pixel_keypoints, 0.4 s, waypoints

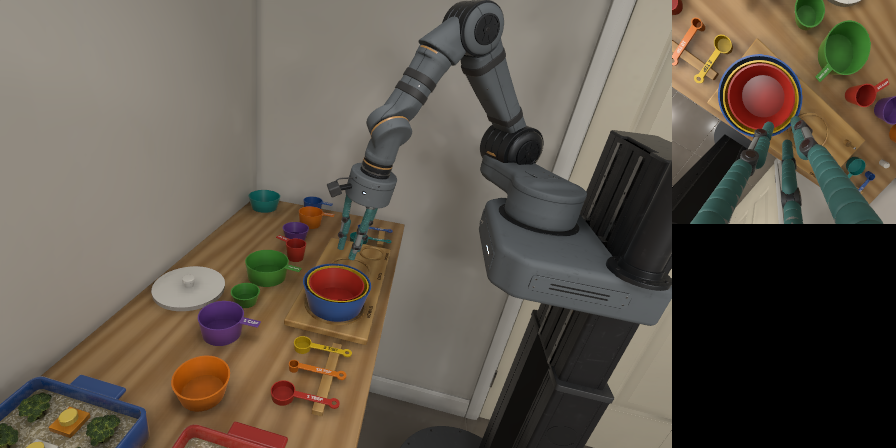R 35 56 920, -23 83 50, -90 -38 20, 32. Base. Camera 608, 9 -89 -45

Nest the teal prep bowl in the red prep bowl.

R500429629493492629477478629 B500500500
